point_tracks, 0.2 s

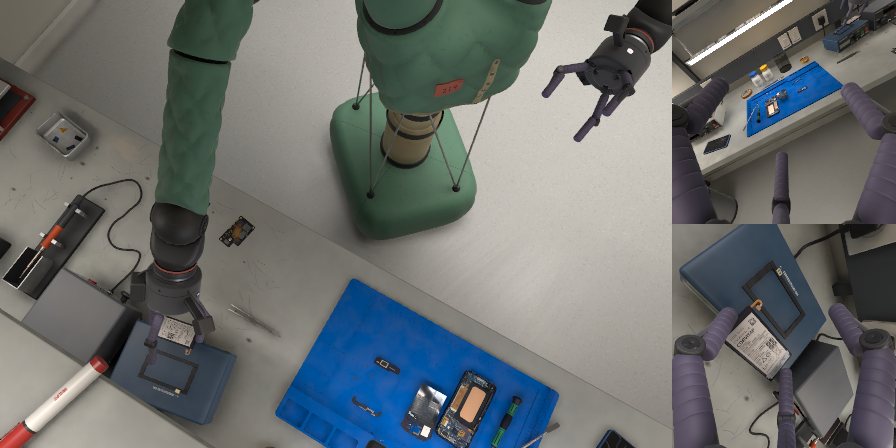R -282 194 867, -23 83 51, -24 46 -86, 88. L 381 -171 822, -65 74 -16, -76 -63 17, 102. Camera 1025, 1 -31 -95
0: (172.6, 283.7, 0.806)
1: (183.3, 318.8, 0.913)
2: (149.9, 360.5, 0.821)
10: (616.1, 63.7, 0.841)
11: (542.0, 93.7, 0.832)
12: (606.0, 139.1, 0.812)

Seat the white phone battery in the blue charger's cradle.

0: (169.8, 292.7, 0.805)
1: (180.1, 327.9, 0.910)
2: (148.2, 368.2, 0.823)
10: (616.0, 63.7, 0.841)
11: (541.9, 93.6, 0.832)
12: (605.9, 139.0, 0.812)
